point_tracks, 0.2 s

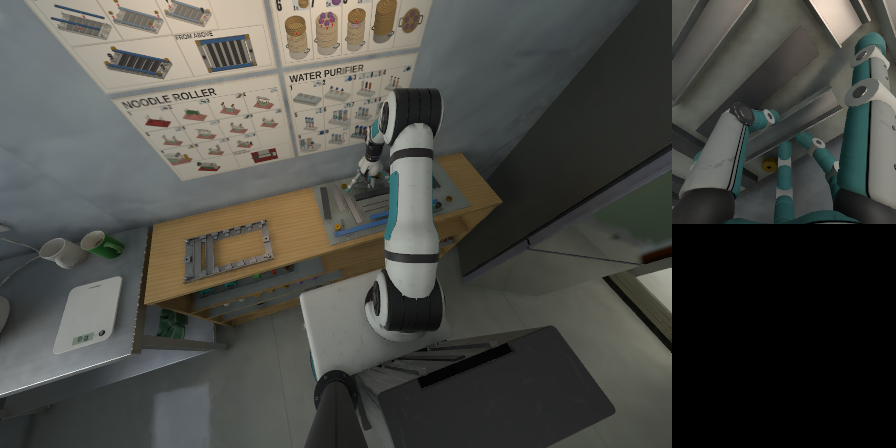R 148 -195 1041, 0 51 86, -21 -84 50, 29, tips 0 -23 146, 105 -34 136, 13 19 146, -12 19 146, -104 -34 137. Base. Camera 1631, 0 -51 -86
0: (370.4, 161.8, 0.937)
1: (368.3, 185.1, 1.028)
2: (365.3, 177.2, 1.053)
3: (0.000, -0.023, 0.146)
4: (0.105, -0.034, 0.136)
5: (0.013, 0.019, 0.146)
6: (-0.012, 0.019, 0.146)
7: (-0.104, -0.034, 0.137)
base: (0.000, 0.000, 0.000)

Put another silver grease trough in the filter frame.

0: (370.2, 157.0, 0.912)
1: (367.6, 180.1, 1.006)
2: (365.6, 174.5, 1.024)
3: (0.000, -0.013, 0.142)
4: (0.100, -0.032, 0.140)
5: (0.008, 0.012, 0.143)
6: (-0.008, 0.011, 0.142)
7: (-0.098, -0.032, 0.141)
